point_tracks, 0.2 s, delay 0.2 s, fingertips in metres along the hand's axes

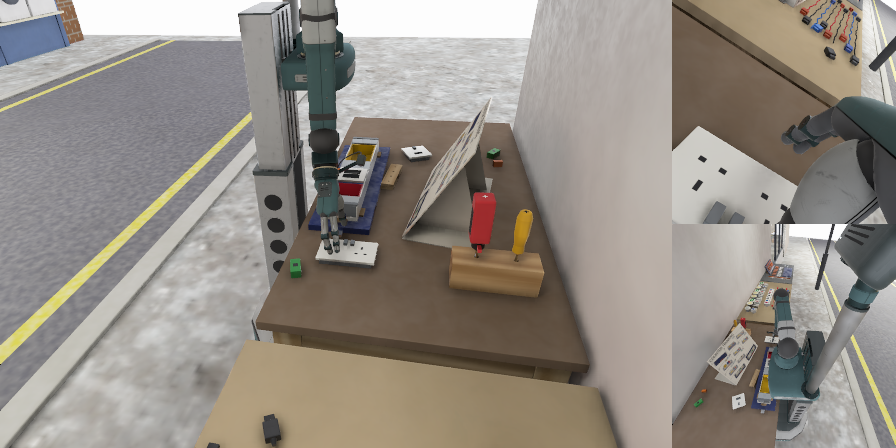R 7 27 1108, 23 84 49, -23 53 -81, 96, tips 15 -12 123, 24 104 125, 7 106 125. Base. Camera 688, -3 -84 -54
0: (325.9, 191.0, 1.049)
1: (342.7, 221.4, 1.155)
2: (332.1, 247.4, 1.060)
3 thumb: (0.015, -0.012, 0.123)
4 index: (0.024, 0.104, 0.125)
5 middle: (0.007, 0.106, 0.125)
base: (0.000, 0.000, 0.000)

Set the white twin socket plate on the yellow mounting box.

0: (334.6, 206.1, 1.067)
1: (349.6, 234.3, 1.174)
2: (341.6, 261.3, 1.078)
3 thumb: (0.015, -0.013, 0.122)
4 index: (0.024, 0.106, 0.125)
5 middle: (0.006, 0.107, 0.125)
